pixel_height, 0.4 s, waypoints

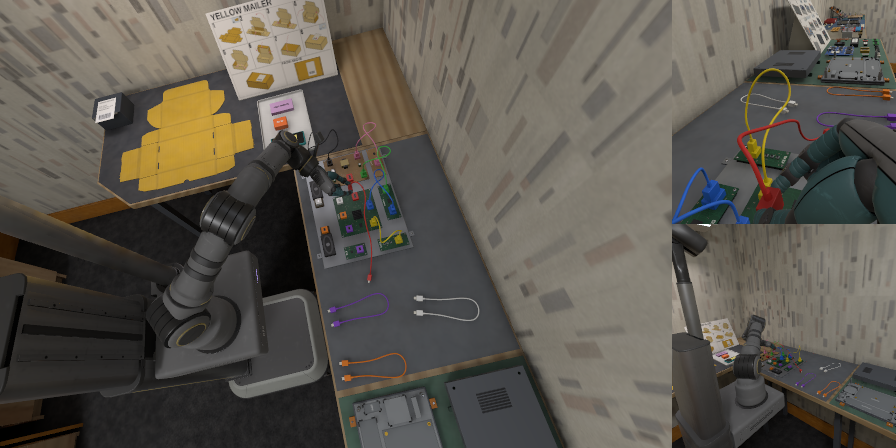R -59 777 449, 73 66 14, 18 1 -98, 7, tips 12 26 104, 13 54 105, 6 38 53. Base. Camera 903, -11 91 39, 99 12 0

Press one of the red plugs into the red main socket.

R351189063502499498493t501511497i502489497m500500500 B500500500
